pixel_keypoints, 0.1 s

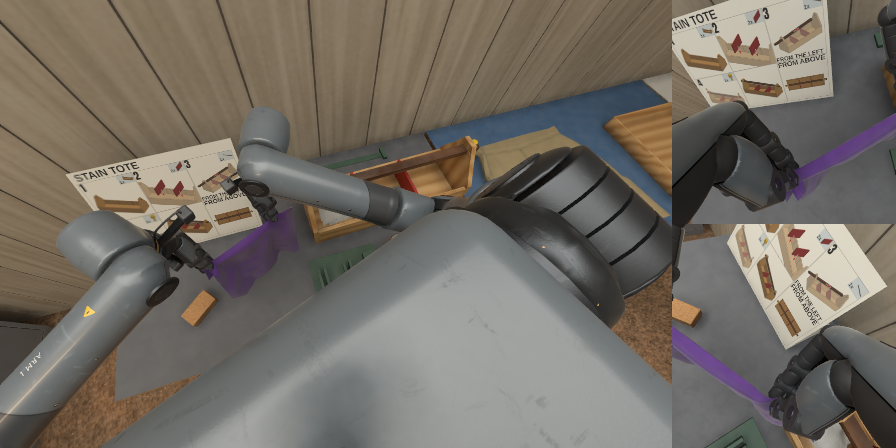R -149 -20 613, 23 74 63, -67 -34 65, 0, tips 16 36 122, 24 48 124, 6 45 123, -14 43 57. L -266 81 556, 40 57 72, 61 42 -67, 0, tips 19 -40 122, 24 -51 125, 6 -42 122, -14 -43 56. Base. Head -36 64. Camera 837, 0 -44 -90

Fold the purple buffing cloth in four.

R413437491436508490432503491t505533483i499483491m500486490r500500500 L319521505368575500367567501t504470484i498523489m500513491r500500500 B500500500
